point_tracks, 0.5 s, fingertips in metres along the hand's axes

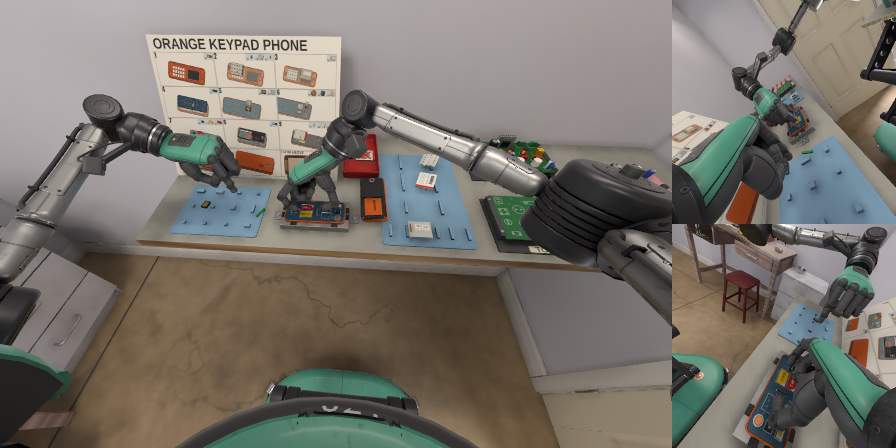R -55 -27 519, 2 80 61, -100 2 0, 31, tips 16 15 108, 16 79 109, 6 44 74, -9 40 66, -22 39 59. L -222 -78 514, 40 57 72, -92 18 36, 0, tips 21 -44 80, 17 -48 125, 6 -44 74, -10 -40 66, -22 -39 60. Base. Head 5 46. Camera 430, -1 -60 -80
0: (304.3, 156.6, 0.446)
1: (321.5, 210.0, 0.519)
2: (297.6, 210.5, 0.519)
3 thumb: (0.016, 0.015, 0.108)
4 index: (0.016, 0.079, 0.109)
5 middle: (0.006, 0.044, 0.074)
6 ring: (-0.009, 0.040, 0.066)
7 little: (-0.022, 0.039, 0.059)
10: (182.7, 140.7, 0.427)
11: (227.2, 187.6, 0.517)
12: (234.4, 185.4, 0.510)
13 thumb: (0.021, -0.044, 0.080)
14 index: (0.017, -0.048, 0.125)
15 middle: (0.006, -0.044, 0.074)
16 ring: (-0.010, -0.040, 0.066)
17 little: (-0.022, -0.039, 0.060)
base: (0.000, 0.000, 0.000)
head: (0.084, 0.804)

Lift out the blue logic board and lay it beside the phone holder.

0: (303.8, 158.5, 0.449)
1: (321.2, 211.3, 0.522)
2: (297.3, 211.9, 0.522)
3 thumb: (0.015, 0.015, 0.108)
4 index: (0.015, 0.079, 0.109)
5 middle: (0.007, 0.043, 0.074)
10: (182.8, 140.8, 0.427)
11: (227.3, 187.7, 0.517)
12: (234.4, 185.4, 0.510)
14 index: (0.017, -0.047, 0.125)
17 little: (-0.022, -0.038, 0.060)
